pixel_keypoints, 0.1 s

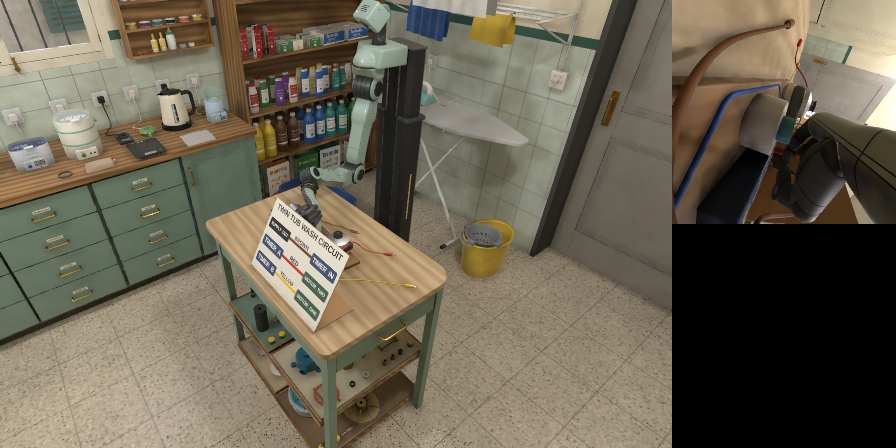R -150 11 1712, -60 71 -37, 75 34 -56, 0, tips 23 43 128, 26 67 132, 8 55 75, -14 52 67. Base. Camera 1077, -1 -81 -58

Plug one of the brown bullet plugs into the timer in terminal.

R480474503460504503463506503t503517490i502484490m500500501r500500501 B500500500
